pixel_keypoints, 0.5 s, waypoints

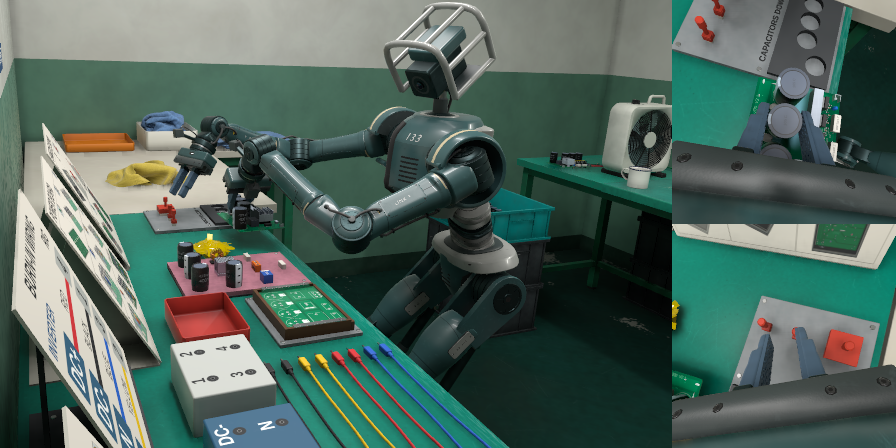R -424 -88 1754, -42 87 -26, -79 -21 58, 27. L -249 -53 1669, -34 58 74, 88 -9 47, 34. Base. Camera 528, 5 -96 -28

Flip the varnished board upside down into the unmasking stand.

R382363502376420497360418489 L422406506406448497399445507 B500500500
